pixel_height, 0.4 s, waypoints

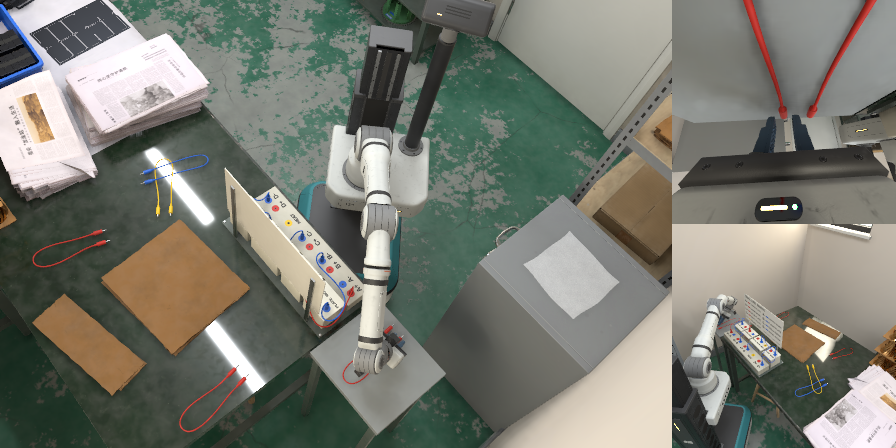R 379 1859 659, 50 70 51, -71 0 70, 23. Base. Camera 1888, 9 87 49, 99 -10 0

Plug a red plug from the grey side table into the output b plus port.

R395341017500499500500 B500500500
